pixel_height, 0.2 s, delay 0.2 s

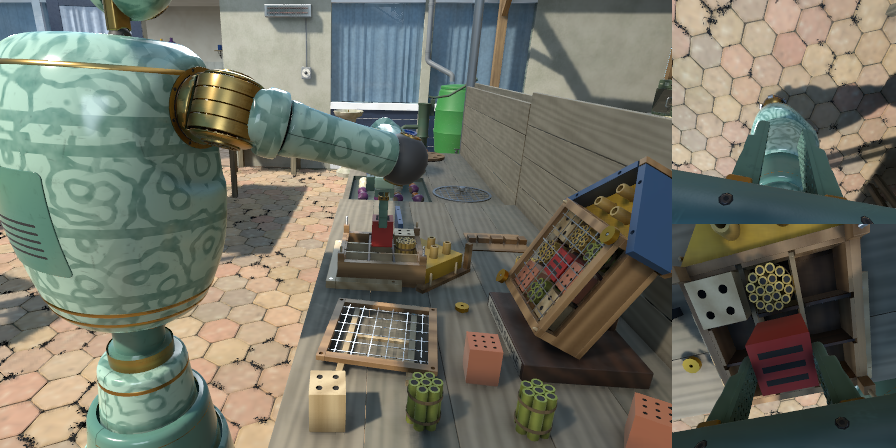R 124 377 1084, 0 100 0, -9 0 -100, 52. L -485 352 1244, 1 100 -1, 100 -1 0, 29. Base. Camera 514, 0 34 94, 100 -1 0

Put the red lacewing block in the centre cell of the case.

R381228111500500500490 L165189161
